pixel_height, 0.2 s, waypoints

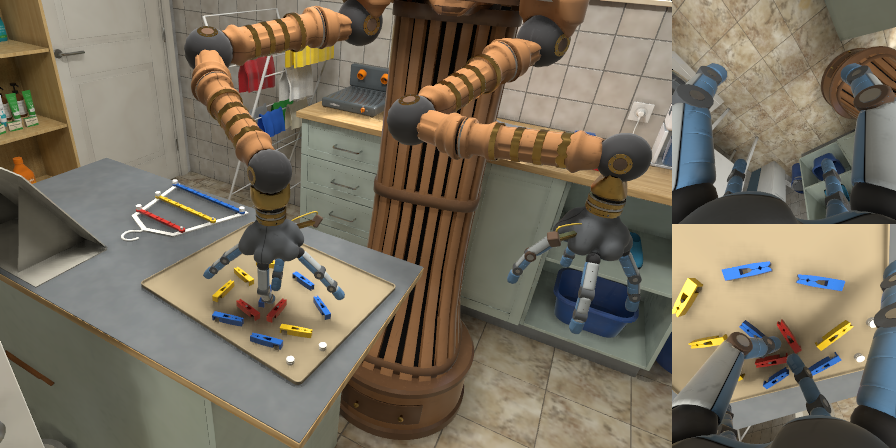R -100 641 801, 1 100 2, -18 2 -98, 20, tips 0 -20 179, 146 0 158, 0 19 179, -146 0 158. L 502 554 737, 0 100 0, -95 0 32, 195, tips 0 110 179, 110 0 179, 0 -110 179, -110 0 179. Base. Camera 704, 3 50 86, 100 -6 0

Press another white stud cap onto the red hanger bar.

R278308063498499501501t500500500i500500500m500500500r500500500 L570289150500500500500 B500500500
